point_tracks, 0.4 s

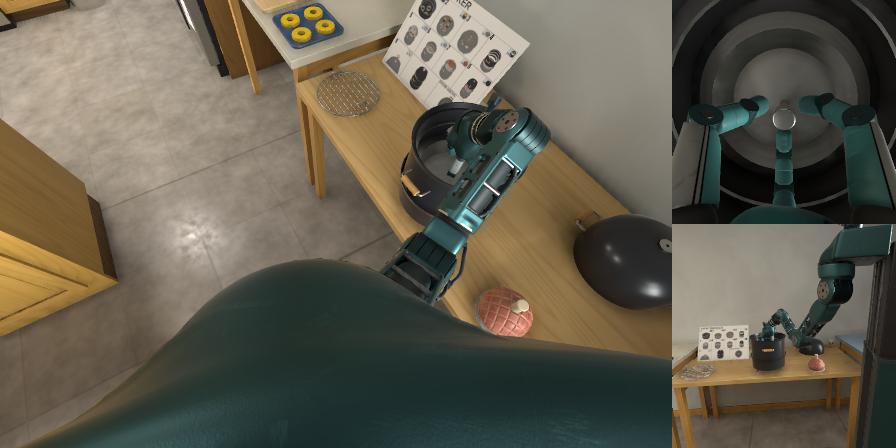R 297 -153 738, 14 22 97, 46 85 -26, 36, tips 0 -26 152, 23 13 152, -23 14 152. Base. Camera 776, 0 -45 -89
0: (473.6, 134.1, 0.623)
1: (452.1, 149.8, 0.746)
2: (465.5, 168.5, 0.731)
3: (0.000, -0.026, 0.152)
4: (0.023, 0.013, 0.152)
5: (-0.023, 0.014, 0.152)
base: (0.000, 0.000, 0.000)

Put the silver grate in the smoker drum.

0: (483.2, 117.4, 0.583)
1: (453.7, 129.8, 0.711)
2: (478.6, 163.9, 0.686)
3: (0.000, -0.050, 0.152)
4: (0.042, 0.025, 0.152)
5: (-0.043, 0.025, 0.153)
